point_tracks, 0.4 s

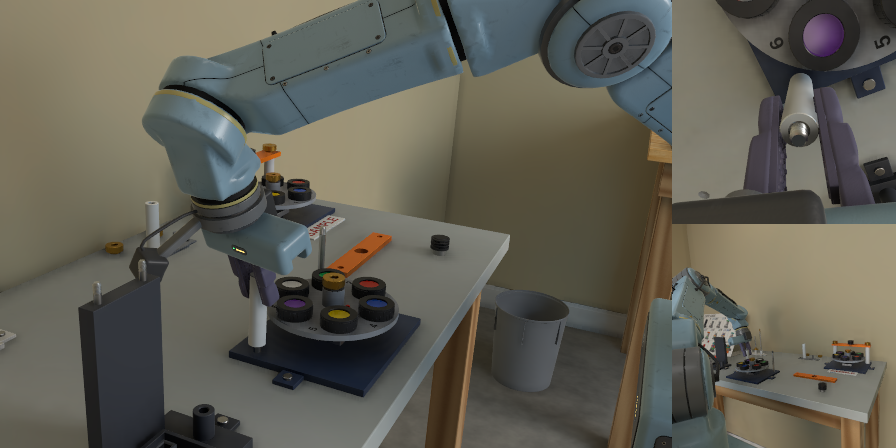R -85 62 697, 15 81 56, 79 24 -56, 17. Base. Camera 367, 5 -95 -32
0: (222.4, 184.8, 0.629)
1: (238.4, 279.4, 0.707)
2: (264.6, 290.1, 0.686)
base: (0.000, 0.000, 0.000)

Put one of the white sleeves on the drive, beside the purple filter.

0: (223.7, 196.7, 0.634)
1: (242.0, 290.5, 0.710)
2: (262.7, 299.1, 0.693)
